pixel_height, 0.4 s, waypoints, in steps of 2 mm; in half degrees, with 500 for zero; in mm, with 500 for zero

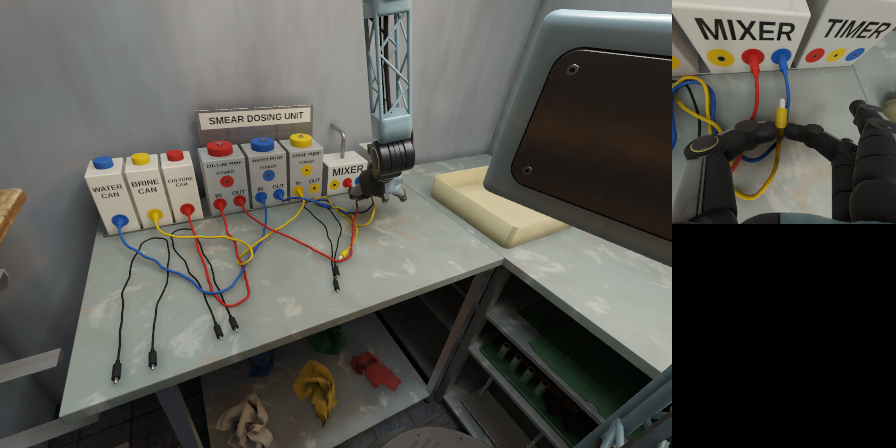R 146 470 862, 0 74 67, 97 -17 19, 7, tips 0 -20 158, 30 94 177, 0 10 161, -30 95 176. Camera 1332, 4 56 83, 100 -7 0

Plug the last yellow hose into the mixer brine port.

R349192427493473497493t500516490i500500500m500475483r500501500
